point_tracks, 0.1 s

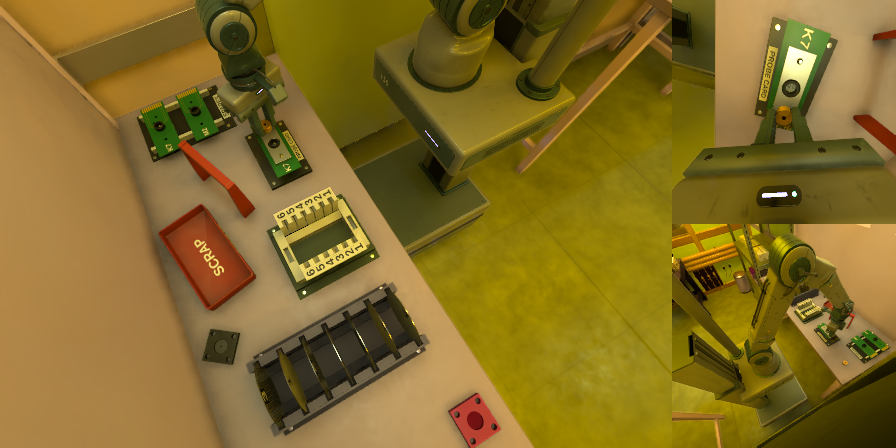R -147 -205 658, 3 37 93, -65 71 -26, 22. Base. Camera 1440, -4 -37 -93
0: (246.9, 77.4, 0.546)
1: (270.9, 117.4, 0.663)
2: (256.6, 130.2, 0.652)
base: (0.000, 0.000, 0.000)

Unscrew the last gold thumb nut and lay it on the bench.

0: (247.0, 77.5, 0.546)
1: (265.2, 119.9, 0.661)
2: (262.5, 127.7, 0.654)
